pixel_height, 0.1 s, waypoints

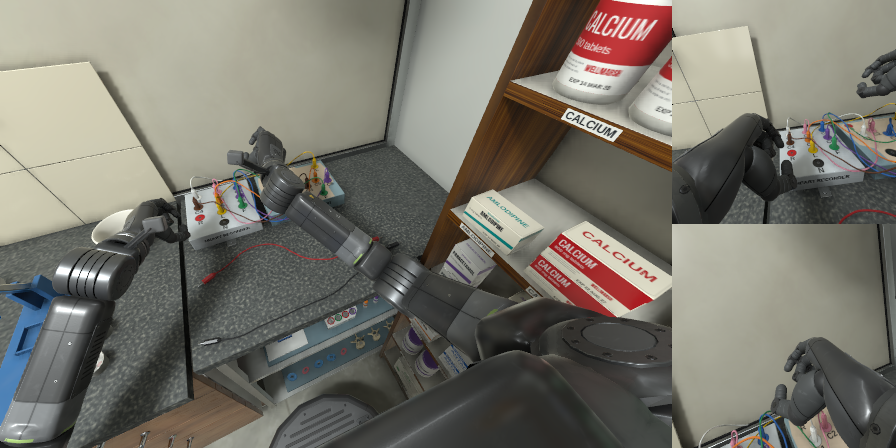R -226 359 581, -73 43 54, 31 -50 81, 11, tips 18 29 107, 18 66 108, 6 43 74, -10 40 66, -22 40 59. L -348 432 395, 25 77 59, 56 38 -73, 10, tips 18 -29 107, 18 -65 108, 6 -43 74, -10 -40 66, -21 -39 60. Base. Camera 571, 0 74 67, 100 0 0

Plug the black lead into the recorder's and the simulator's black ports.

R243142247533503500500t500500500i500500500m500500500r500500500l500500499 L186250112511506524501t500500500i500500500m500500499r500500500l500500500 B500500500
